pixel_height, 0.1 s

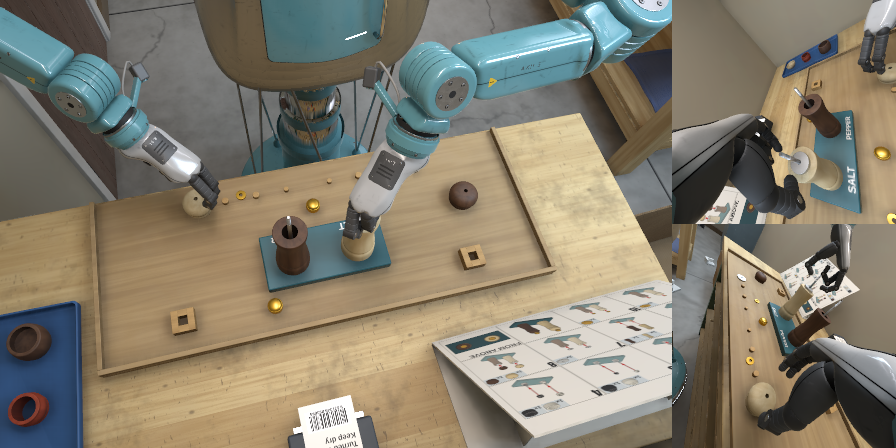R -213 736 393, 0 100 0, 86 0 -51, 64, tips 15 7 125, 24 86 126, 6 86 125. L 75 646 307, 7 100 4, 53 -7 84, 24, tips 16 -19 107, 16 -74 108, 6 -43 68. Base. Camera 819, 3 91 41, 100 -4 0

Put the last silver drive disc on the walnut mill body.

R189186083500500500501t500500500i500500500m500500500 L394204173501500504501t501501499i500499500m500500504 B500500500
